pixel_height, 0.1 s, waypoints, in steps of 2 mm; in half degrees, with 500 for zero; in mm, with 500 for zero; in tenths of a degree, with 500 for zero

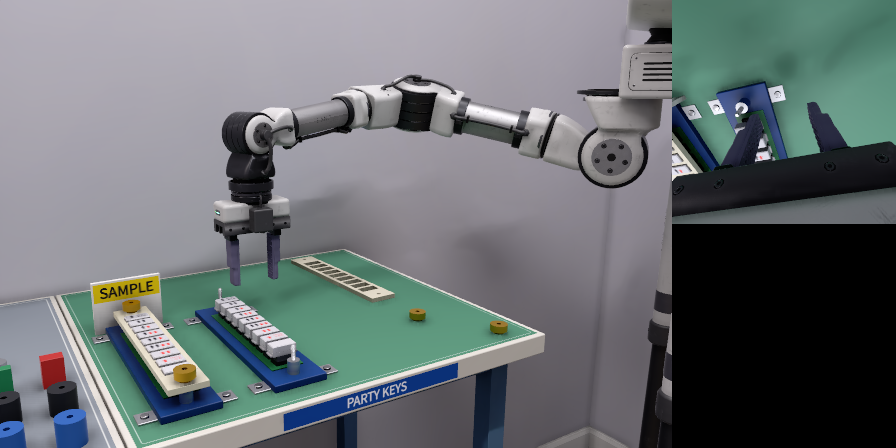R -133 301 969, 0 100 -1, 86 0 51, 54. Base. Camera 1186, 0 22 98, 100 1 0

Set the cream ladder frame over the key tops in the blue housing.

R297257444500498500506 B500500500
